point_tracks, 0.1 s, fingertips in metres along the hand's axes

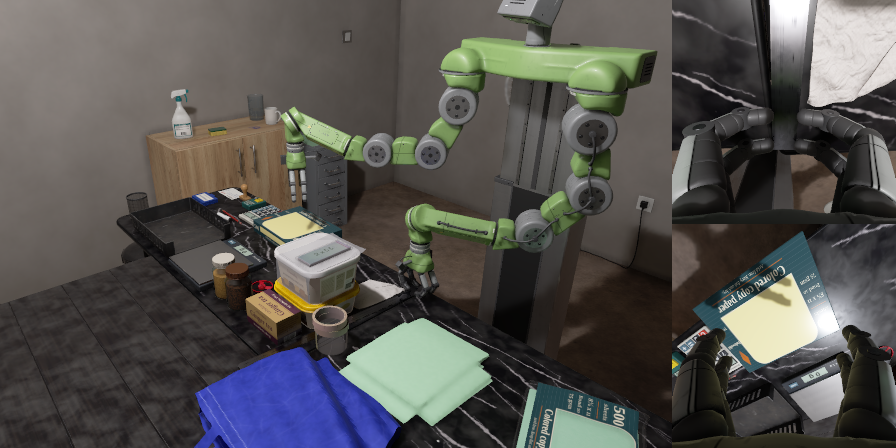R -138 -119 1829, 1 90 43, 15 42 -89, 126, tips 18 -74 147, 18 74 147, -18 74 147, -18 -74 147. L 251 212 1588, 1 91 42, -58 -34 74, 22, tips 18 20 130, 18 -18 130, -18 -18 130, -18 20 130. Camera 867, -1 -91 -43
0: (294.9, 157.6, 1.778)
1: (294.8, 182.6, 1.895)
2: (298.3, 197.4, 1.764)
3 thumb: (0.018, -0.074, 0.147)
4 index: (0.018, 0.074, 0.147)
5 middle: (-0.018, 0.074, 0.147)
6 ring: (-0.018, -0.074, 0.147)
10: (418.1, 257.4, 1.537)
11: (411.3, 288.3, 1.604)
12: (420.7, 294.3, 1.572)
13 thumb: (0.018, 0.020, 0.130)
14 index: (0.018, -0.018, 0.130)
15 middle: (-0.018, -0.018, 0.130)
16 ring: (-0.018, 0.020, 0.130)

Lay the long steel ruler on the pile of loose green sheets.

0: (294.9, 157.6, 1.778)
1: (294.8, 182.6, 1.895)
2: (298.3, 197.5, 1.764)
10: (422.0, 256.3, 1.540)
11: (416.7, 288.3, 1.601)
12: (422.8, 292.1, 1.581)
13 thumb: (0.018, 0.018, 0.129)
14 index: (0.018, -0.013, 0.128)
15 middle: (-0.018, -0.013, 0.128)
16 ring: (-0.018, 0.014, 0.128)
